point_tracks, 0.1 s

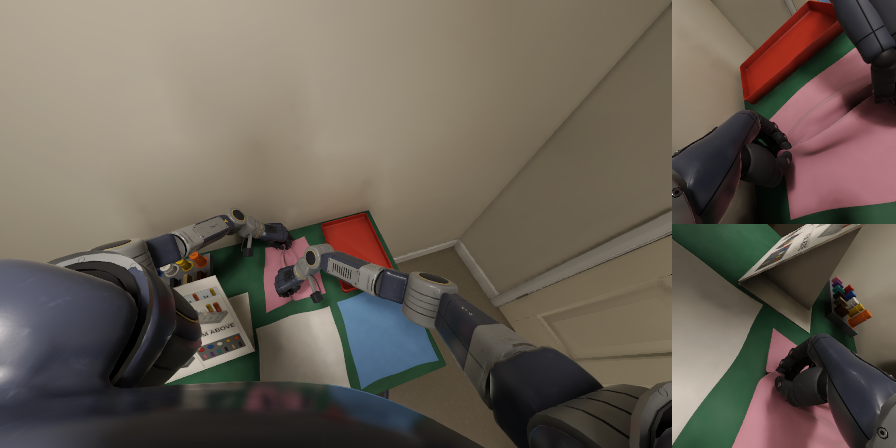R -156 238 780, -1 56 83, -98 17 -13, 0, tips 17 46 122, 21 60 126, 4 55 124, -12 52 122, -27 54 109. L -211 92 878, 0 56 83, -95 25 -17, 0, tips 17 -47 119, 20 -63 125, 4 -61 124, -12 -57 121, -28 -59 109. Base. Head 12 56. Camera 795, 0 -56 -83
0: (284.1, 279.1, 0.681)
1: (293.0, 290.6, 0.782)
2: (287.2, 291.8, 0.779)
3: (0.017, 0.046, 0.122)
4: (0.021, 0.060, 0.126)
5: (0.004, 0.055, 0.124)
6: (-0.012, 0.052, 0.122)
7: (-0.027, 0.054, 0.109)
10: (274.5, 230.1, 0.778)
11: (278.7, 247.2, 0.876)
12: (283.8, 245.9, 0.879)
13: (0.017, -0.047, 0.119)
14: (0.020, -0.063, 0.125)
15: (0.004, -0.061, 0.124)
16: (-0.012, -0.057, 0.121)
17: (-0.028, -0.059, 0.109)
base: (0.000, 0.000, 0.000)
head: (0.210, 0.977)

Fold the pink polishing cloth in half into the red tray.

0: (284.6, 280.0, 0.684)
1: (293.7, 291.3, 0.785)
2: (288.0, 292.6, 0.782)
3: (0.016, 0.052, 0.119)
4: (0.021, 0.051, 0.123)
5: (0.004, 0.053, 0.123)
10: (273.5, 230.9, 0.782)
11: (277.3, 248.0, 0.879)
12: (282.4, 246.6, 0.883)
13: (0.020, -0.069, 0.107)
14: (0.020, -0.040, 0.117)
15: (0.004, -0.051, 0.120)
16: (-0.012, -0.056, 0.121)
17: (-0.027, -0.058, 0.109)
